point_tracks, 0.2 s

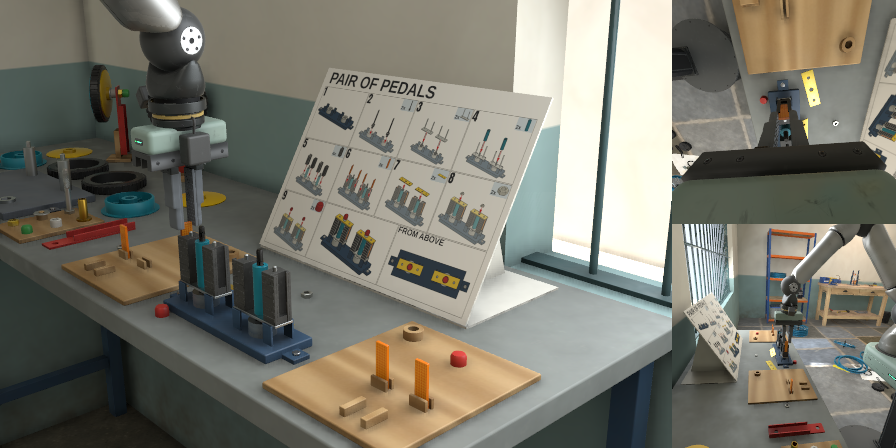R -192 -9 1080, 1 95 31, 75 -21 63, 15. Camera 1196, -1 -95 -30
0: (177.8, 123.2, 1.043)
1: (172.6, 219.2, 1.069)
2: (196.3, 213.4, 1.091)

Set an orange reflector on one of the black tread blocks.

0: (178.3, 129.2, 1.046)
1: (178.3, 223.4, 1.076)
2: (191.8, 220.1, 1.089)
